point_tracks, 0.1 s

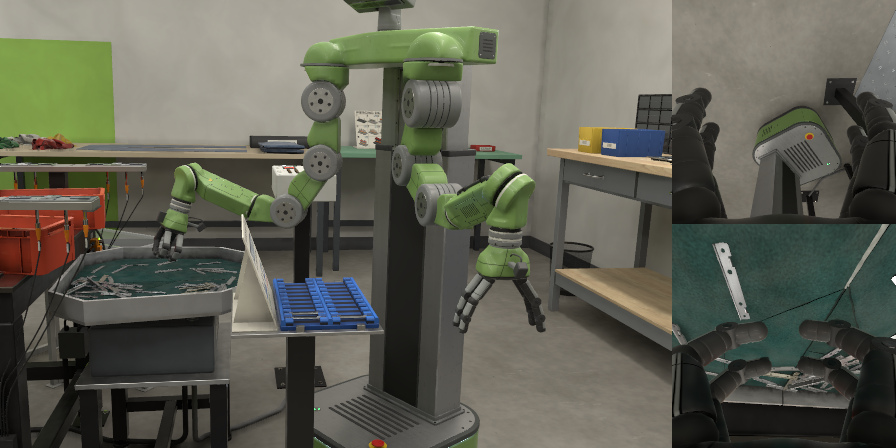R -508 103 1902, -32 95 2, 45 17 -88, 24, tips 18 -20 130, 18 20 131, -18 20 131, -18 -20 131. L 306 185 1218, -2 98 18, -99 0 -11, 126, tips 18 74 147, 18 -74 147, -18 -74 147, -18 74 147. Base. Camera 514, 2 -98 -18
0: (174.6, 219.5, 1.899)
1: (159.9, 256.6, 1.921)
2: (163.1, 259.9, 1.882)
3: (0.018, -0.020, 0.130)
4: (0.018, 0.020, 0.131)
5: (-0.018, 0.020, 0.131)
6: (-0.018, -0.020, 0.131)
10: (502.4, 259.5, 1.196)
11: (460.0, 322.2, 1.210)
12: (535.3, 321.2, 1.226)
13: (0.018, 0.074, 0.147)
14: (0.018, -0.074, 0.147)
15: (-0.018, -0.074, 0.147)
16: (-0.018, 0.074, 0.147)
base: (0.000, 0.000, 0.000)

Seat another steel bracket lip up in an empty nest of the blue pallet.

0: (174.4, 222.9, 1.942)
1: (159.7, 259.1, 1.964)
2: (163.0, 262.5, 1.925)
4: (0.018, 0.021, 0.131)
5: (-0.018, 0.019, 0.131)
